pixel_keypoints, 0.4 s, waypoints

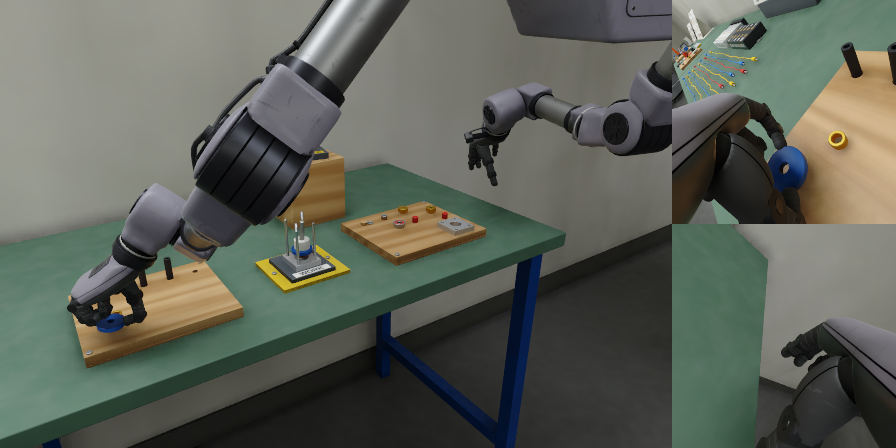R 381 -132 1339, 22 85 48, -17 -45 88, 96, tips 15 -12 123, 26 105 124, 5 106 125, -16 106 122, -40 102 103. L -363 166 841, 1 92 39, 99 -7 14, 24, tips 15 -19 109, 23 -73 110, 5 -45 63, -12 -42 56, -28 -39 51. Base. Camera 1365, -3 -92 -40

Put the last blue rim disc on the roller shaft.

R642357500 L275534511297632508278634512t501495498i499505498m500500500r500500500l500499499 B500500500
